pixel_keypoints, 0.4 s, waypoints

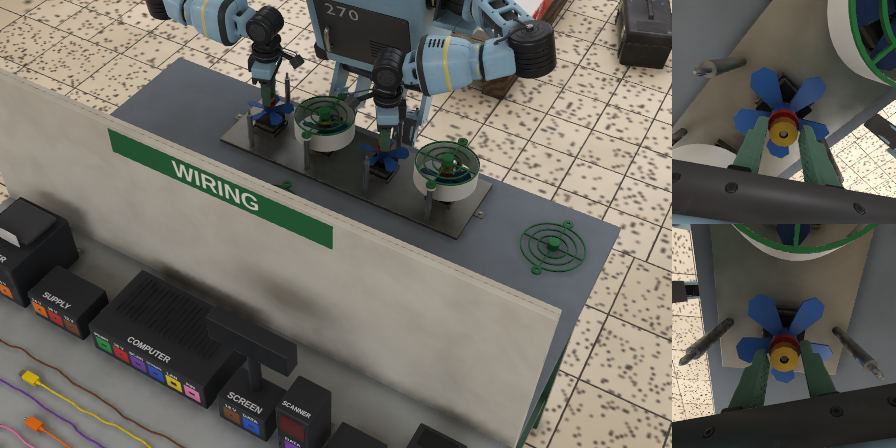R -169 -322 2130, -1 69 73, -22 71 -67, 34. L 116 -199 2018, -1 69 73, -2 -73 69, 34. Base. Camera 1445, 1 -69 -73

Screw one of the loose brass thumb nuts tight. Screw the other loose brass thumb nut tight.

R430249500426301498439316501 L550315500537367496556381503 B499500500
